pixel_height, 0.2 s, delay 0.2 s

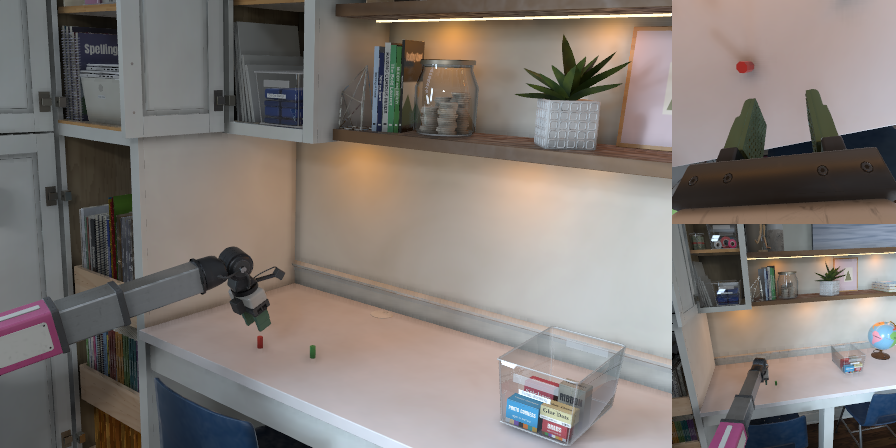R -189 664 1789, 27 92 28, 68 2 -73, 42. Camera 769, 1 22 98, 100 -2 0

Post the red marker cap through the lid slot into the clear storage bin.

R252317095500488496500
